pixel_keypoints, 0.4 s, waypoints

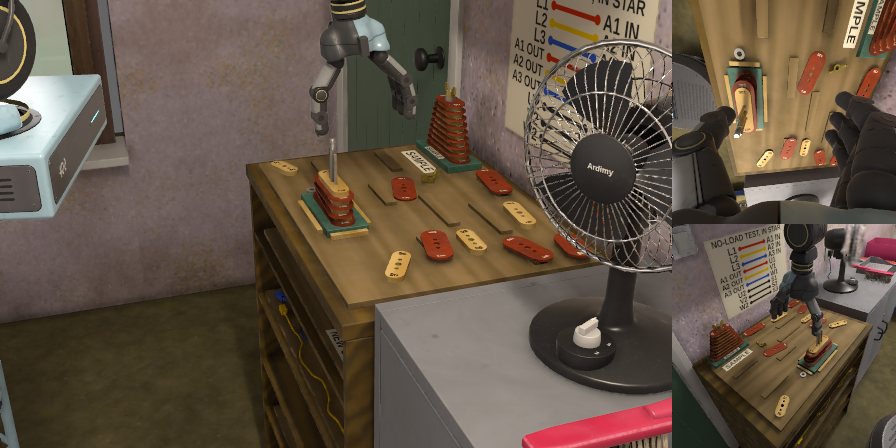R 49 -198 1506, 15 88 46, 94 -26 20, 132, tips 0 -80 176, 30 76 179, 0 76 179, -30 76 178. Camera 642, -1 -91 -42

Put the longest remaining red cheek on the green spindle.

R562251539529356536602333537t500501500i500500500m500500500
